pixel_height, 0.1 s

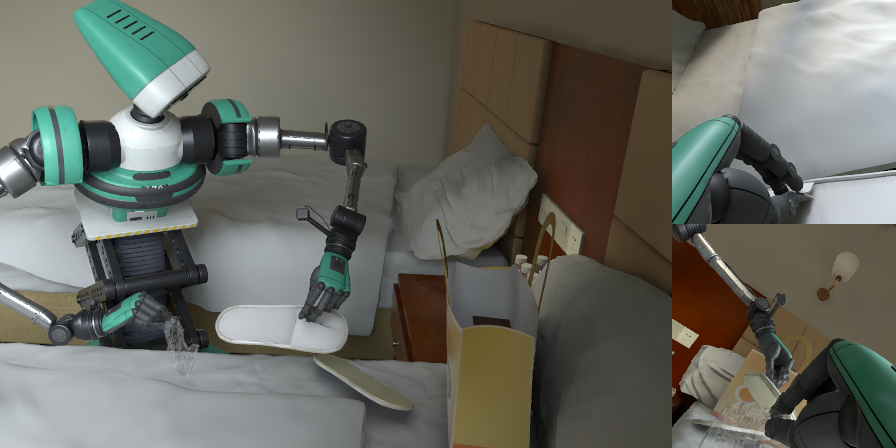R -321 710 1305, 91 41 8, 41 -91 -1, 0, tips 15 37 126, 17 50 125, 7 45 63, -10 43 56, -22 42 51. L -27 647 1250, -43 90 -11, -17 4 98, 0, tips 13 -40 124, 23 -52 126, 6 -54 125, -10 -43 56, -22 -42 51. Camera 819, 2 34 94, 100 -5 0

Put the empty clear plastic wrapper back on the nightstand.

R170320109t502521493i503483493m500500500r500500500l501499500 L296320156501499492500t504481492i498510496m499509495r500500500l500500500
